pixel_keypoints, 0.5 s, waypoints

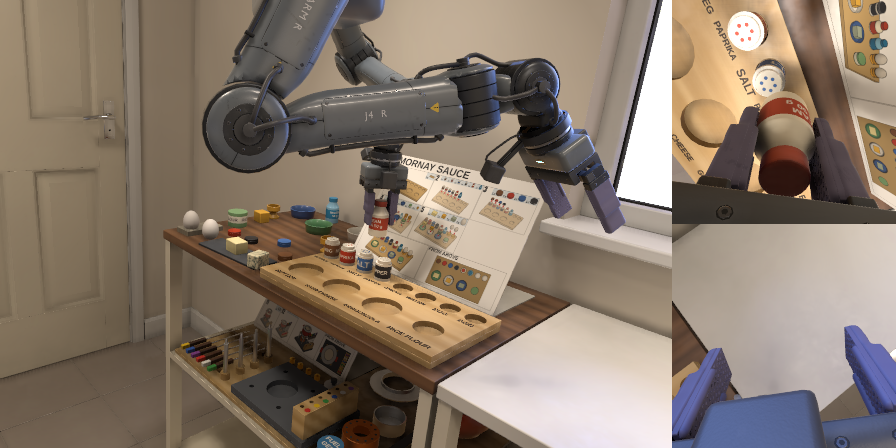R 355 -15 741, 54 78 32, 26 20 -94, 94. L 96 -12 1160, -8 96 27, 97 2 22, 41. Base. Camera 453, 9 -96 -27

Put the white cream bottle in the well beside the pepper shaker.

R712379500720473500776495501 L575458447579539448557539450 B500500500
